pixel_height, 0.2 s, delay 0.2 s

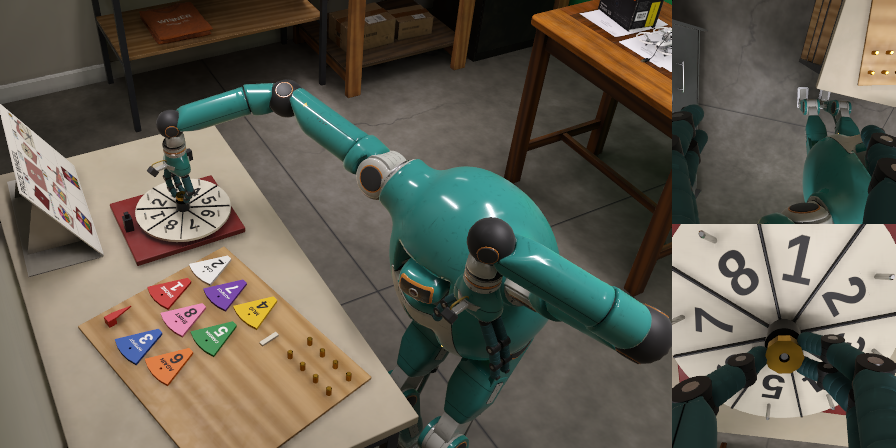R -383 1338 1607, 1 100 3, -67 -1 74, 22, tips 0 -21 146, 12 19 147, -12 17 146. L 255 1015 844, 0 100 0, -62 0 79, 126, tips 0 75 145, 12 -74 147, -12 -74 147. Base. Camera 1426, 2 67 75, 100 -3 0

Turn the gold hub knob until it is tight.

R180194088500607503485t500513495i500491497m500494498 L467340411 B500500500
